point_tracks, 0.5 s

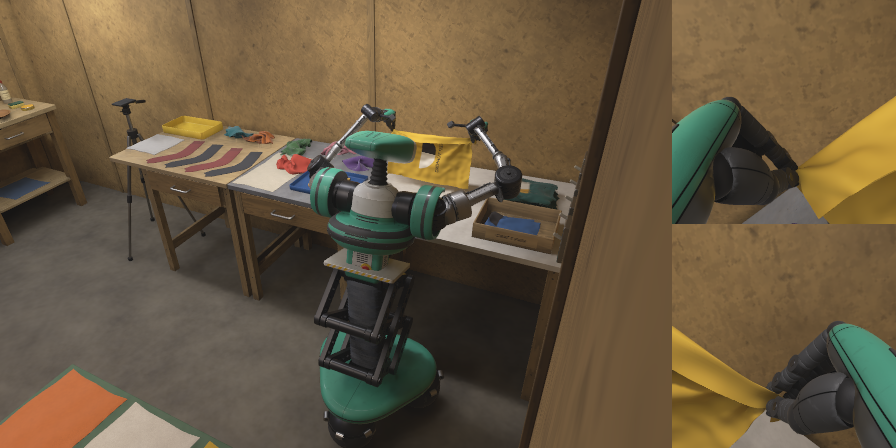R 614 -383 2207, 19 54 82, 28 -83 48, 0, tips 14 36 126, 22 50 126, 1 52 127, -13 47 122, -27 49 109. L 272 -462 2369, 29 56 77, -51 78 -37, 0, tips 14 -42 125, 17 -51 125, 6 -45 63, -10 -43 56, -22 -42 51. Base. Camera 1164, -5 -85 -53
0: (473.5, 118.4, 2.108)
1: (472.0, 139.1, 2.202)
2: (472.6, 135.7, 2.212)
3: (0.014, 0.036, 0.126)
4: (0.022, 0.050, 0.126)
5: (0.001, 0.052, 0.127)
6: (-0.013, 0.047, 0.122)
7: (-0.027, 0.049, 0.109)
10: (386.3, 108.3, 2.276)
11: (390.6, 128.3, 2.365)
12: (392.6, 125.4, 2.373)
13: (0.014, -0.042, 0.125)
14: (0.017, -0.051, 0.125)
15: (0.006, -0.045, 0.063)
16: (-0.010, -0.043, 0.056)
17: (-0.022, -0.042, 0.051)
base: (0.000, 0.000, 0.000)

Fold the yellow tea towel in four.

0: (473.5, 118.4, 2.108)
1: (472.0, 139.1, 2.202)
2: (472.7, 135.7, 2.212)
3: (0.019, 0.073, 0.109)
4: (0.018, 0.030, 0.117)
5: (0.005, 0.039, 0.120)
6: (-0.012, 0.047, 0.121)
7: (-0.028, 0.050, 0.109)
10: (386.2, 108.3, 2.276)
11: (390.6, 128.3, 2.365)
12: (392.6, 125.4, 2.372)
13: (0.019, -0.075, 0.108)
14: (0.023, -0.020, 0.108)
16: (-0.011, -0.043, 0.056)
17: (-0.021, -0.042, 0.051)
